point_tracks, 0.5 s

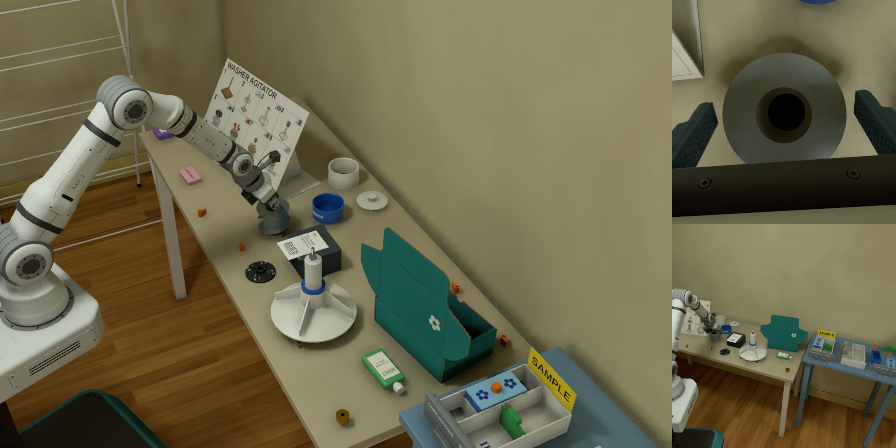R -173 -47 2184, 36 51 78, 62 49 -61, 108. Base. Camera 1409, 1 -78 -62
0: (253.0, 181.8, 2.091)
1: (259.1, 195.0, 2.223)
2: (285.7, 217.3, 2.145)
base: (0.000, 0.000, 0.000)

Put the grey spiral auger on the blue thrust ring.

0: (253.2, 182.2, 2.090)
1: (261.9, 197.7, 2.215)
2: (282.9, 215.0, 2.154)
